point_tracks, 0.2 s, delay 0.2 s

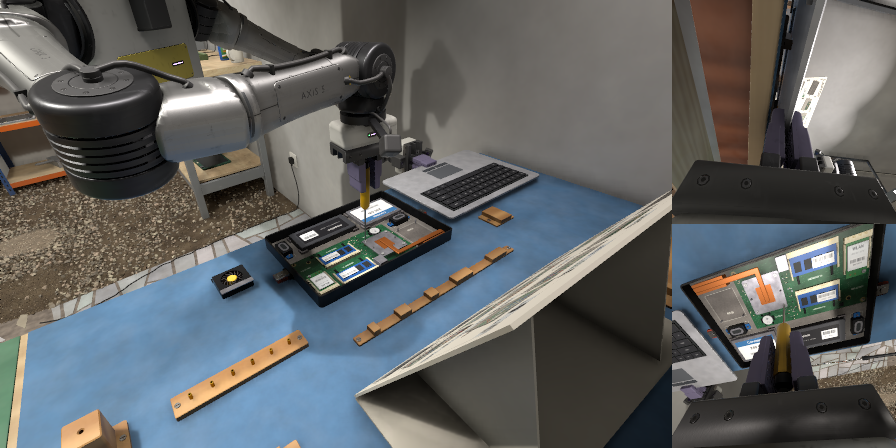R 48 -74 599, 7 84 54, -88 30 -37, 16. L 244 -154 942, 55 42 -72, -6 -84 -54, 5. Base. Camera 406, -7 -84 -54
0: (361.7, 106.8, 0.534)
1: (372.6, 176.6, 0.606)
2: (354.3, 182.1, 0.592)
10: (396.6, 152.1, 1.029)
11: (427.7, 160.4, 0.936)
12: (426.9, 169.0, 0.949)
base: (0.000, 0.000, 0.000)

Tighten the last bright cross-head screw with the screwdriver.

0: (360.9, 109.0, 0.536)
1: (368.6, 180.9, 0.600)
2: (356.7, 181.2, 0.601)
10: (396.6, 152.2, 1.029)
11: (427.5, 161.1, 0.937)
12: (427.0, 168.1, 0.948)
